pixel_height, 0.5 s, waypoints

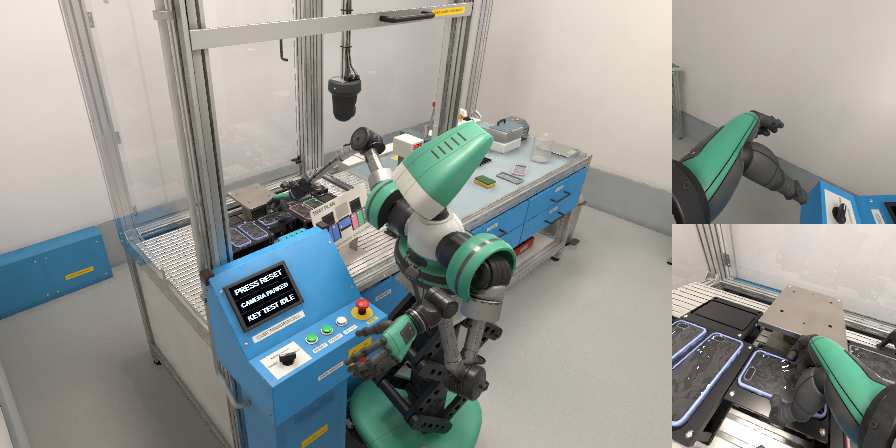R -254 1018 1775, -34 89 -29, -66 -1 75, 39, tips 16 11 113, 16 85 113, 7 45 62, -10 43 56, -22 42 51. L 54 776 774, -86 50 10, 21 16 96, 96, tips 15 12 123, 21 -106 124, 4 -106 125, -13 -107 122, -28 -104 102. Base. Camera 1093, 1 51 86, 100 -1 0

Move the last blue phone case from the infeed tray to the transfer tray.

R275211095500500500504t500497504i500504506m500500504r500499503l500499502 L355346316500500501500 B500500499
